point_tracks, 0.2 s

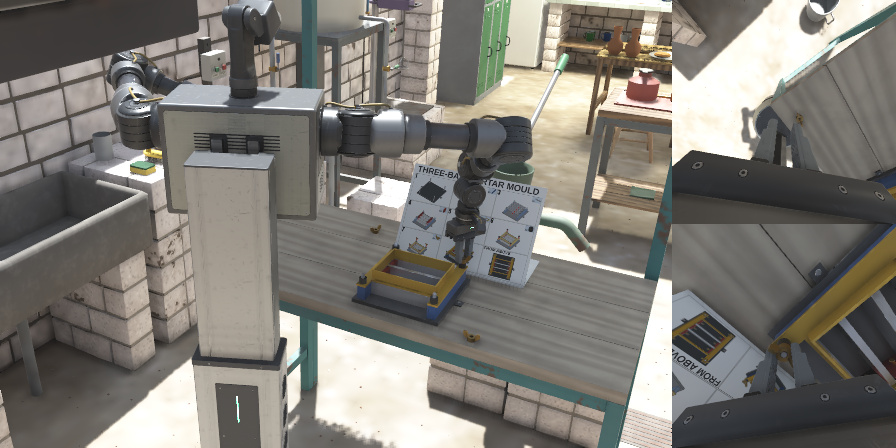R 370 97 2076, -1 90 44, -86 21 -46, 21. L -380 -82 2144, -1 90 43, 98 -8 20, 20. Base. Camera 1933, 1 -90 -43
0: (465.6, 219.1, 2.023)
1: (467.5, 254.7, 2.085)
2: (456.5, 258.0, 2.066)
10: (206.0, 158.2, 2.092)
11: (215.4, 195.2, 2.148)
12: (202.0, 196.2, 2.140)
base: (0.000, 0.000, 0.000)

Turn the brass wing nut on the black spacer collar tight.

0: (465.6, 219.5, 2.022)
1: (467.3, 255.5, 2.081)
2: (456.7, 257.8, 2.067)
10: (205.9, 158.2, 2.092)
11: (215.2, 195.2, 2.148)
12: (201.9, 196.2, 2.140)
